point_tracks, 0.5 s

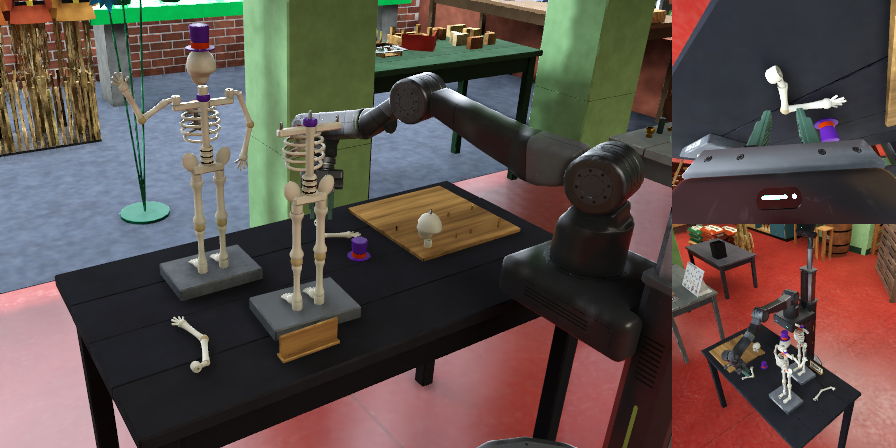R -39 -22 1780, -3 100 -7, 100 3 2, 35. Base. Camera 814, 3 -90 -44
0: (321.3, 169.4, 1.788)
1: (309.7, 214.2, 1.779)
2: (330.5, 214.8, 1.780)
base: (0.000, 0.000, 0.000)

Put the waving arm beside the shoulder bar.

0: (321.5, 181.5, 1.803)
1: (309.8, 226.0, 1.794)
2: (330.5, 226.6, 1.795)
